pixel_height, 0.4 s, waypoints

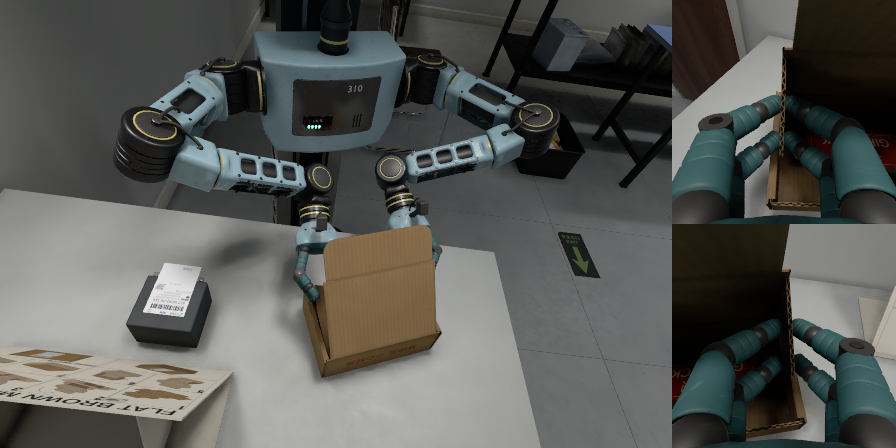R 41 630 378, 13 39 -91, -99 -2 -16, 4, tips 19 -8 131, 19 12 131, -19 13 132, -19 -7 131. L 241 631 436, 28 39 -88, -95 -2 -31, 0, tips 18 6 130, 19 -8 130, -19 -8 131, -19 5 131. Base. Camera 770, 8 75 66, 99 -11 0

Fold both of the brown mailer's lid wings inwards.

R316272156518501503526t500485500i500511500m500511498r500484500 L420272139500500500501t500487494i500522488m500524486r500479488
